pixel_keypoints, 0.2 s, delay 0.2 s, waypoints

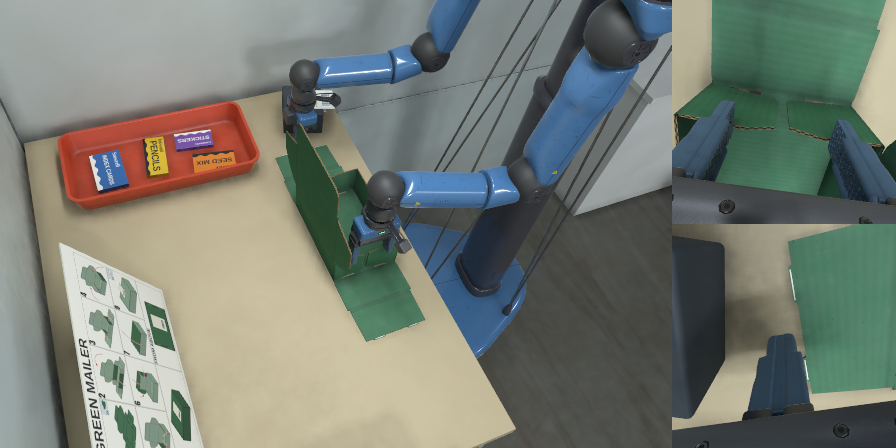R -100 -236 1633, -11 56 82, 40 78 -48, 0. L 78 63 1369, -9 59 80, -91 27 -30, 78. Base. Camera 1996, 8 -59 -80

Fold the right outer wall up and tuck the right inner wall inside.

R464332510461372511464384508 L540497506513552505554533506 B500500500
